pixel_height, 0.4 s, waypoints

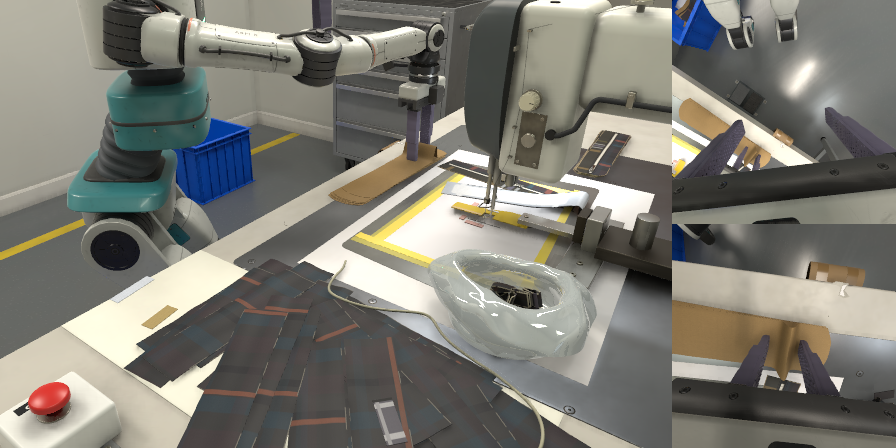R 191 454 1195, 0 100 0, 61 0 79, 46. L -34 219 1315, 0 100 0, -15 0 99, 128. Camera 472, 0 48 88, 100 0 0

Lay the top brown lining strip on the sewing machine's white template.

R418151018500500500480 L321037253
